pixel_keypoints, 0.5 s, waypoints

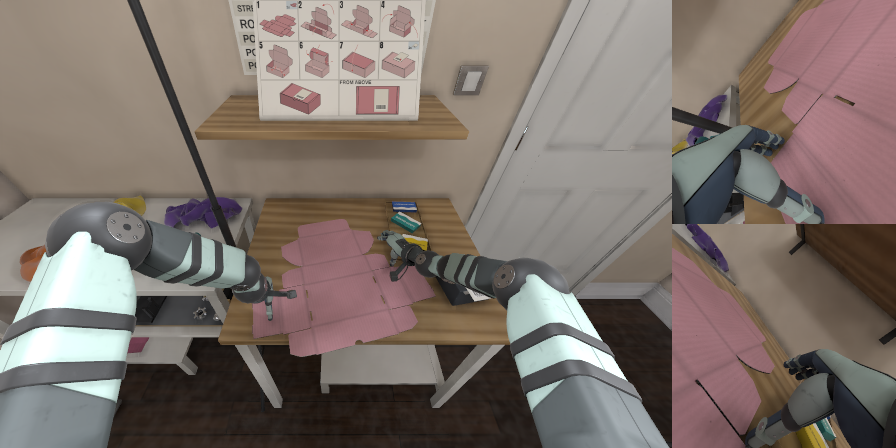R 169 89 858, -18 39 91, -33 -89 31, 81, tips 12 -9 104, 18 89 104, 3 90 105, -11 90 102. L -189 223 731, 3 82 57, 23 55 -80, 81, tips 13 10 103, 18 -89 104, 4 -93 105, -11 -90 102. Base. Head 0 42. Camera 1455, 0 -74 -67

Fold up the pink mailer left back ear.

R564542440557583441545539451t503497499i500500500r500500500 L418582473425651471429606477m499504500 B500500500
